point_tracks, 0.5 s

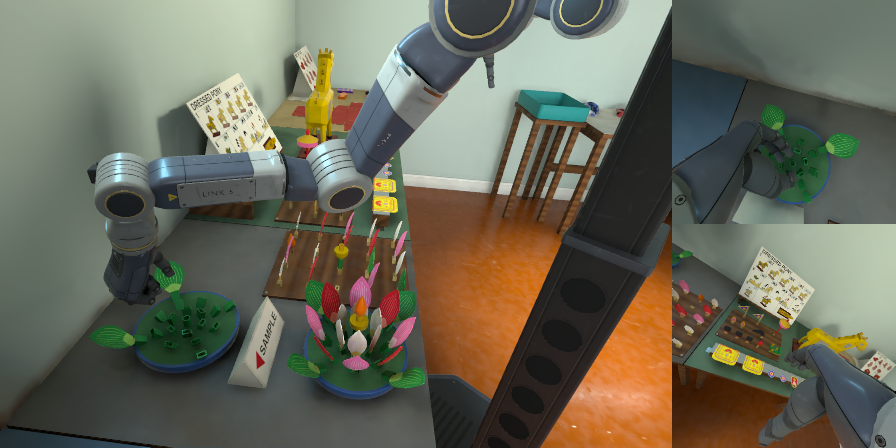R 373 -399 1060, -5 85 53, -94 -22 25, 96, tips 15 -12 123, 21 106 124, 4 106 125, -13 107 122, -28 104 102. L -310 98 666, 23 35 91, 70 -71 10, 20, tips 15 -29 125, 24 -64 126, 6 -64 125, -10 -40 66, -22 -39 59. Base. Camera 604, 5 -85 -53
0: (479.4, 32.5, 0.996)
1: (490.2, 82.8, 1.046)
2: (447.4, 77.8, 1.075)
3: (0.015, -0.012, 0.123)
4: (0.021, 0.106, 0.124)
5: (0.004, 0.106, 0.125)
6: (-0.013, 0.107, 0.122)
7: (-0.028, 0.104, 0.102)
10: (105.3, 260.6, 0.557)
11: (167.0, 270.4, 0.668)
12: (150.3, 286.8, 0.664)
13: (0.015, -0.029, 0.125)
14: (0.024, -0.064, 0.126)
15: (0.006, -0.064, 0.125)
16: (-0.010, -0.040, 0.066)
17: (-0.022, -0.039, 0.059)
base: (0.000, 0.000, 0.000)

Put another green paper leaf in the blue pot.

0: (479.8, 32.4, 0.996)
1: (490.5, 82.8, 1.045)
2: (447.7, 77.7, 1.074)
10: (195.6, 215.6, 0.656)
11: (235.1, 244.9, 0.755)
12: (217.8, 255.8, 0.749)
13: (0.015, -0.030, 0.125)
